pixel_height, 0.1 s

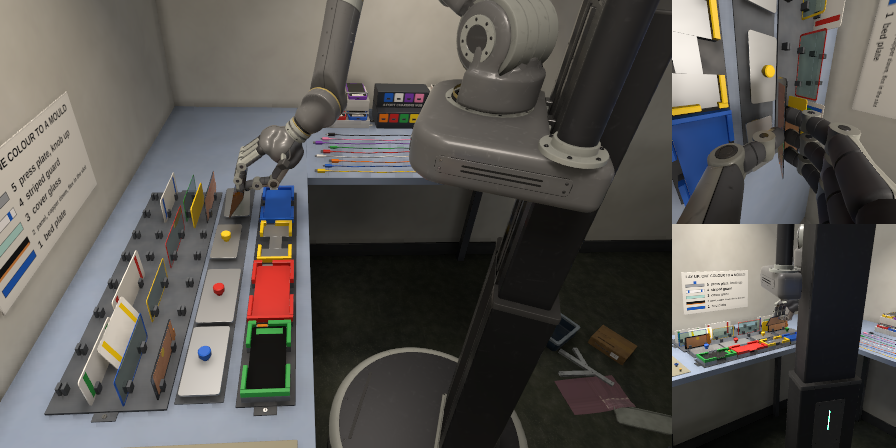R -200 578 954, -68 73 -4, -73 -68 -5, 0, tips 0 -11 175, 30 8 178, 0 9 178, -30 10 178. Base. Camera 712, 2 59 80, 100 -4 0

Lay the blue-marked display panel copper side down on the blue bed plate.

R261182113499499516501t500509496i500495498m500496499r500497498 B500500500
